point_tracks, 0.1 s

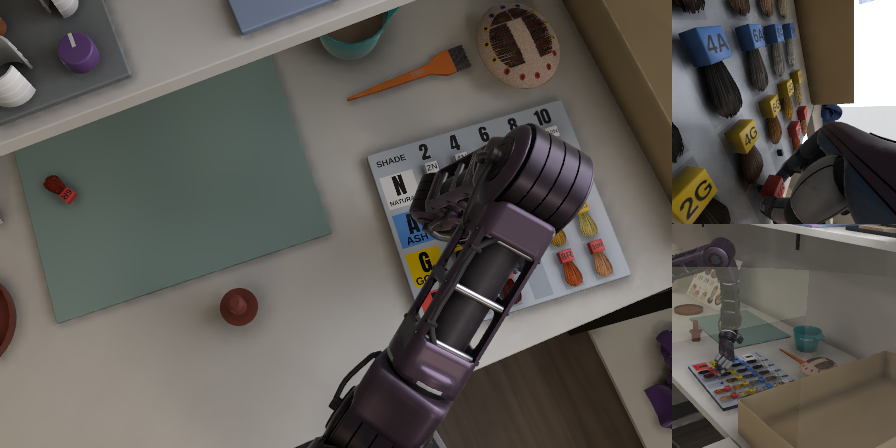R 254 69 1106, 17 76 63, 96 -28 8, 8, tips 14 24 104, 13 52 105, 5 37 53, -9 36 47, -18 35 43. Base. Camera 1130, 0 -23 -97
0: (503.2, 207.4, 1.030)
1: (496.3, 271.9, 1.105)
2: (513.8, 266.7, 1.107)
3: (0.014, 0.024, 0.104)
4: (0.013, 0.052, 0.105)
5: (0.005, 0.037, 0.053)
6: (-0.009, 0.036, 0.047)
7: (-0.018, 0.035, 0.043)
base: (0.000, 0.000, 0.000)

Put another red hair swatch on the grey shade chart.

0: (502.5, 207.5, 1.033)
1: (497.4, 271.5, 1.108)
2: (509.9, 267.9, 1.109)
3: (0.015, 0.037, 0.101)
4: (0.015, 0.040, 0.101)
6: (-0.008, 0.035, 0.047)
